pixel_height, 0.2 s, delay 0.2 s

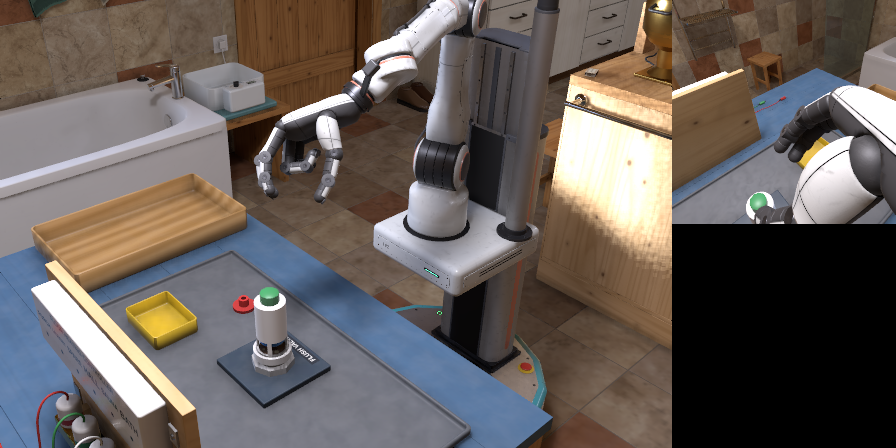R -71 611 1143, -15 77 -62, -97 -1 23, 68, tips 22 22 176, 34 111 178, 9 112 177, -14 57 94, -31 55 85. Base. Camera 972, 0 51 86, 100 0 0

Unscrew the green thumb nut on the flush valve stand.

R296187362500500500501t500500500i500500500m500500500r500500500l500500500 B508505500
